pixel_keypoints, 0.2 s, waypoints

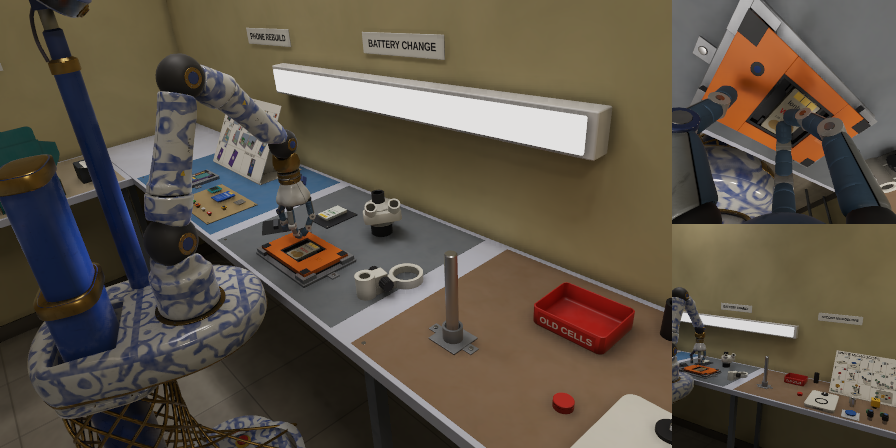R -98 22 1420, 15 90 42, 71 20 -67, 37, tips 0 -62 147, 7 4 147, -8 4 146. Base. Camera 715, -12 -88 -45

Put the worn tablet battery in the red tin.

R460461480464519479474526479t500500500i500500500m500500500
